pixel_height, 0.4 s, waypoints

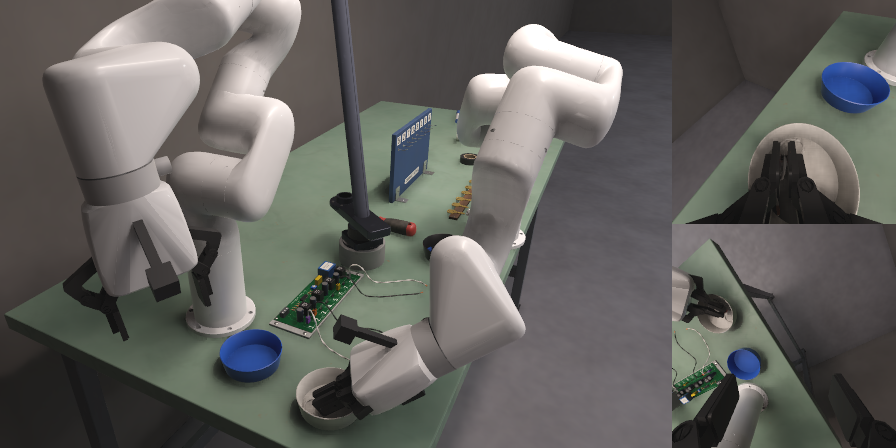R -202 367 486, 13 99 -3, -85 9 -52, 89. L -7 557 532, -84 55 -1, -2 0 100, 7. Camera 594, 0 47 89, 100 0 0

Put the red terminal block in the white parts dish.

L331396037500500500515
